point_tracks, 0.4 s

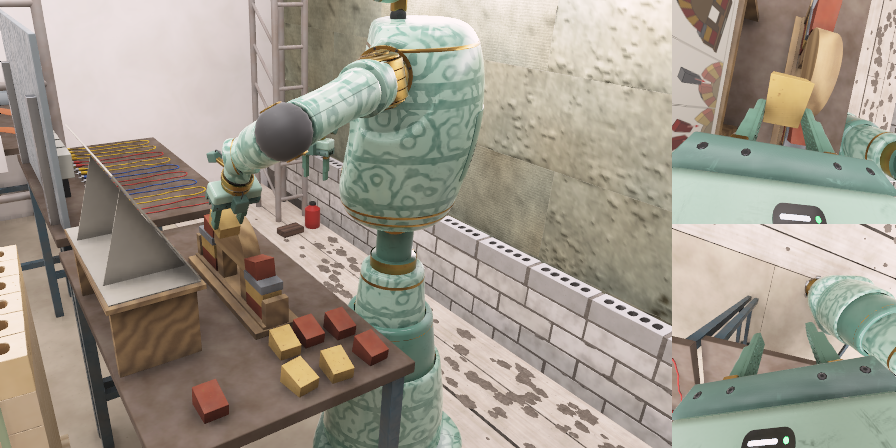R -66 -160 1864, -2 91 40, 89 20 -41, 59. L -250 -8 1327, -28 63 72, 84 -21 50, 50. Base. Camera 800, 2 -91 -41
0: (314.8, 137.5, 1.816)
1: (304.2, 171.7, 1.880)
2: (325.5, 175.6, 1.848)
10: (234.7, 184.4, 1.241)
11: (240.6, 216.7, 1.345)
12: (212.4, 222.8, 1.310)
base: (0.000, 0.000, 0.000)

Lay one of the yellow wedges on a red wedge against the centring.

0: (314.9, 137.6, 1.816)
1: (304.2, 171.7, 1.880)
2: (325.6, 175.7, 1.848)
10: (227.6, 162.2, 1.314)
11: (231.8, 193.4, 1.418)
12: (207.6, 198.0, 1.387)
